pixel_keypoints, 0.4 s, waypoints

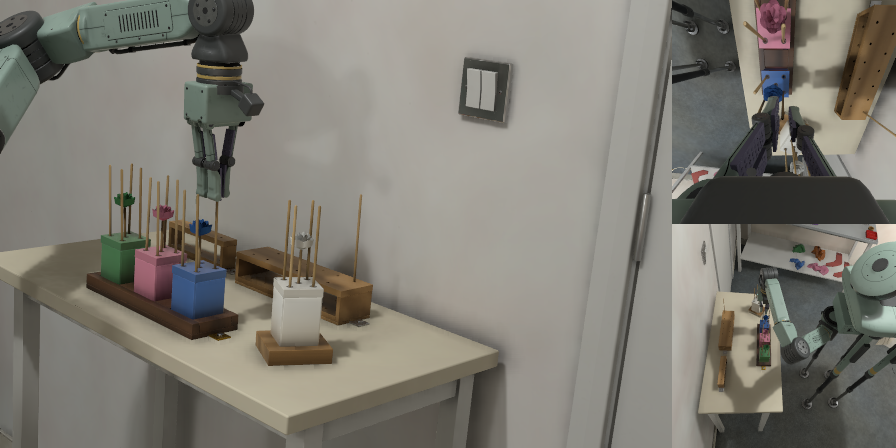R -171 -55 1492, -6 97 24, 71 -13 69, 12. Base. Camera 520, 8 -97 -23

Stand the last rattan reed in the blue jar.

R418293512405417511425414513 B500500500
